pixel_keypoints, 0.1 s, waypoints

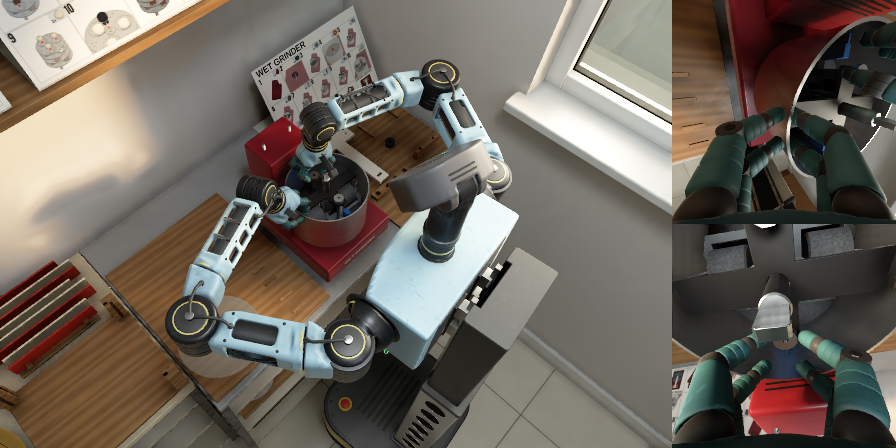R -64 -142 1365, -11 38 92, -83 48 -30, 29, tips 19 -22 131, 19 23 131, -19 22 131, -19 -22 131. L -96 -28 1304, 31 17 93, 62 -79 -6, 0, tips 19 7 131, 19 -6 130, -19 -6 130, -19 7 130. Base. Camera 1311, 1 -52 -85

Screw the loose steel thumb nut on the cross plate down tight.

R479380501474413498470430493t500504500i500495500m500496500r500505500 L441467499463477499458486499t500479488i499525484m499524486r500469477 B500500500
